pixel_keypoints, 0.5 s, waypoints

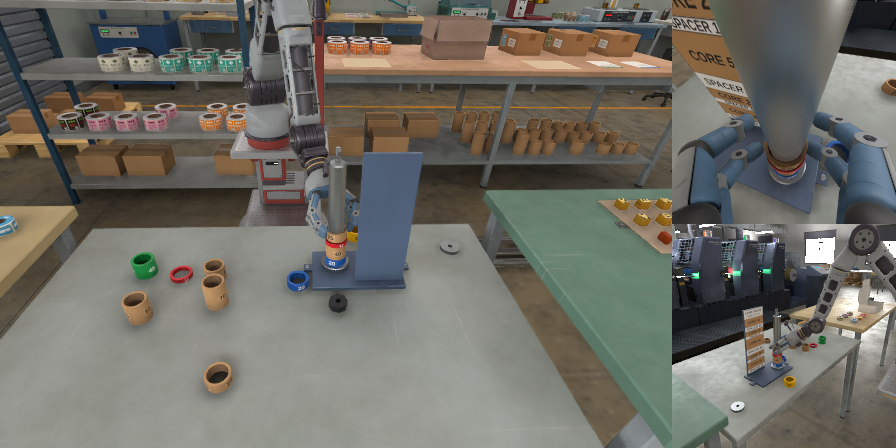R 5 8 880, 31 91 -27, -92 22 -33, 64, tips 18 -40 147, 18 40 147, -18 33 145, -18 -33 145. Base. Camera 1368, 2 -82 -57

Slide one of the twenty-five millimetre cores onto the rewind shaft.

R483426527514484533481495530t500497500i500504500m500509501r500489502 B500500500
